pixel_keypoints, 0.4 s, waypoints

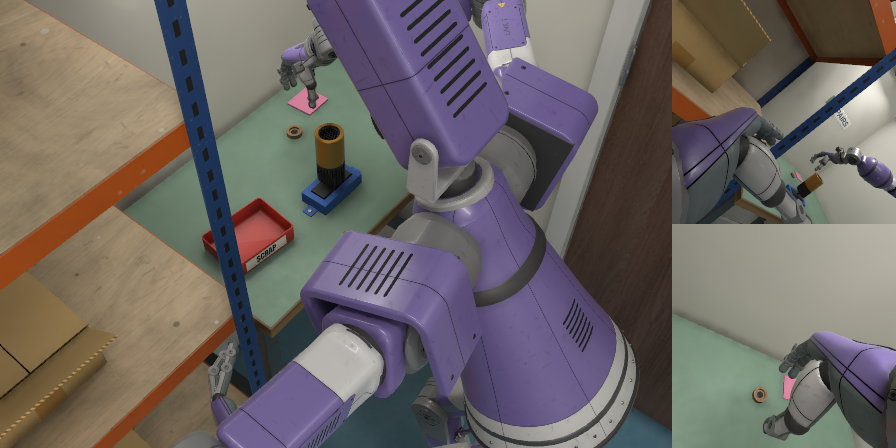R -72 -268 1524, 3 64 77, -61 -60 52, 62, tips 15 9 125, 24 85 125, 6 86 125, -10 40 66. L -98 204 1056, 47 -67 58, 88 40 -26, 96, tips 15 12 123, 21 -106 124, 4 -106 125, -13 -107 122. Base. Camera 1170, -3 -64 -77

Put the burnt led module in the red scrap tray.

R452275586474347587439331575t500500500i500500500m500500500r500500499 L383819500 B500500500
